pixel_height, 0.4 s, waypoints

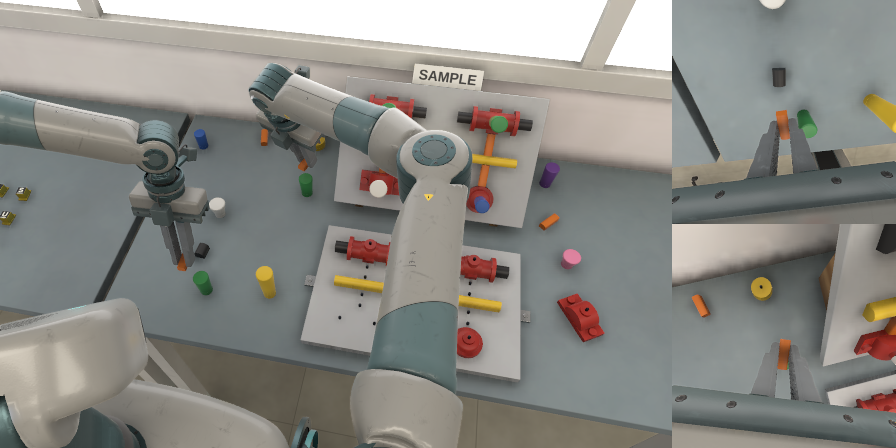R -85 864 764, 14 96 23, 84 1 -55, 16. L -325 889 529, -4 97 -25, 99 0 -16, 16. Base. Camera 964, -2 83 56, 100 2 0

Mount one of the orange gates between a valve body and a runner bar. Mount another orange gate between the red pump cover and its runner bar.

R334192098499490500485 L190249098500500500484 B500500500
